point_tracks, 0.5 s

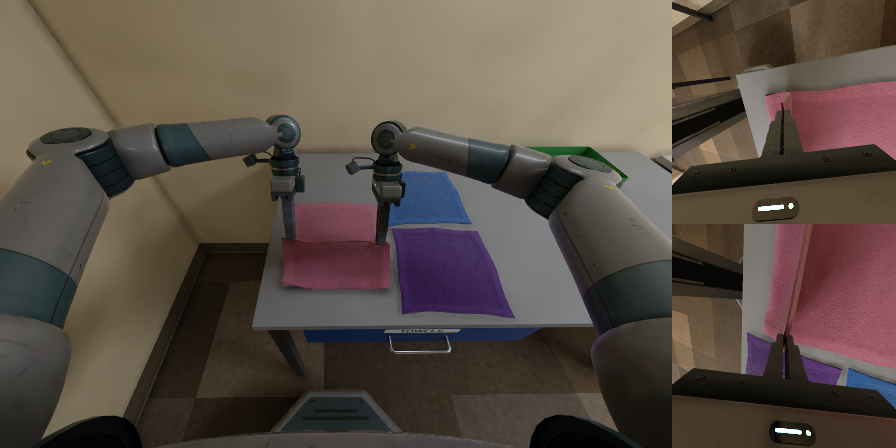R 120 41 654, 0 91 42, 0 -42 91, 5. L -120 29 653, 0 91 42, -1 -42 91, 3. Base. Head 0 49. Camera 1423, 0 -66 -75
0: (383.5, 195.8, 0.603)
1: (380.5, 240.7, 0.643)
2: (378.9, 236.2, 0.666)
10: (286.1, 190.7, 0.602)
11: (290.7, 231.9, 0.663)
12: (289.3, 235.8, 0.642)
base: (0.000, 0.000, 0.000)
head: (-0.001, 0.851)

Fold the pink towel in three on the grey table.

0: (378.6, 197.6, 0.671)
1: (377.2, 240.2, 0.693)
2: (375.6, 236.9, 0.719)
10: (291.1, 194.0, 0.674)
11: (293.9, 233.7, 0.719)
12: (292.9, 236.0, 0.700)
